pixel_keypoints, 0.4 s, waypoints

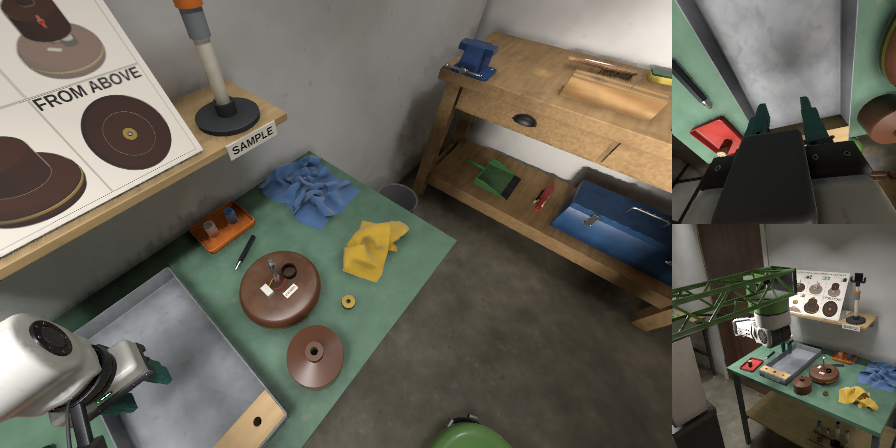R -310 268 431, 0 60 80, 73 -55 41, 46. Base. Head -40 53. Camera 632, 0 -60 -80

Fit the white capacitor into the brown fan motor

R256731499289769499330720500 B521467500
